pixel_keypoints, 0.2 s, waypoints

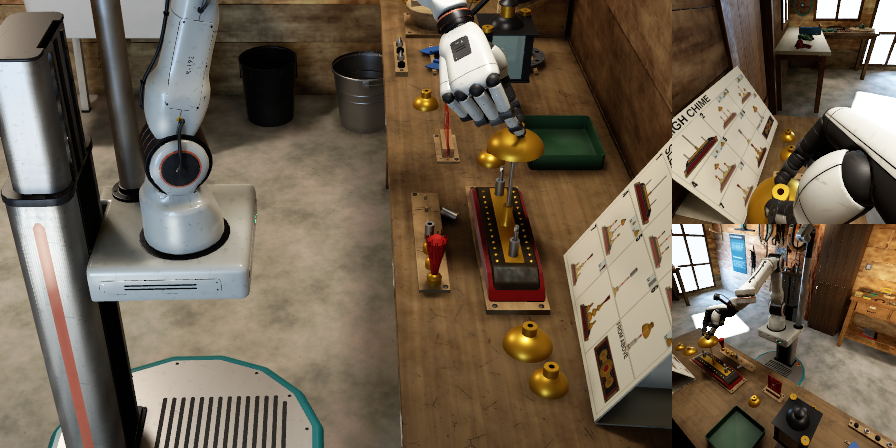R 315 -174 1616, 56 74 38, -19 56 -81, 8, tips 21 44 176, 23 82 178, 9 64 89, -14 61 80, -31 59 72. Base. Camera 1040, -1 -82 -57

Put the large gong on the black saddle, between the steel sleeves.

R644273503678351502678359505t502515496i502486495m500500501r500500500l501500500 B500500500
